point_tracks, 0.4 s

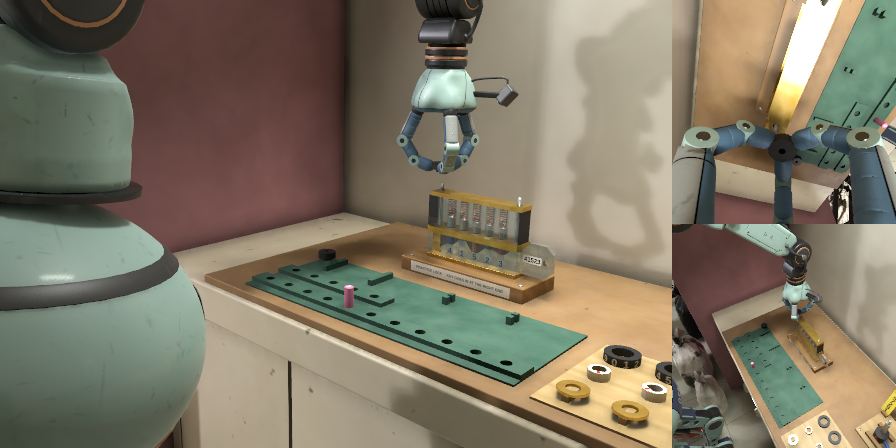R 153 -76 1016, -1 97 25, -82 13 -55, 21, tips 0 -20 132, 15 9 131, -16 8 132. Base. Camera 341, 1 -97 -26
0: (443.7, 88.0, 0.986)
1: (449.5, 170.0, 1.027)
2: (428.9, 172.5, 1.005)
3: (0.000, -0.020, 0.132)
4: (0.015, 0.009, 0.131)
5: (-0.016, 0.008, 0.132)
base: (0.000, 0.000, 0.000)

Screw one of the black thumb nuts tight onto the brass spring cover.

0: (446.8, 91.2, 0.994)
1: (448.7, 172.8, 1.032)
2: (436.2, 174.5, 1.017)
3: (0.000, -0.014, 0.128)
4: (0.009, 0.003, 0.127)
5: (-0.008, 0.002, 0.126)
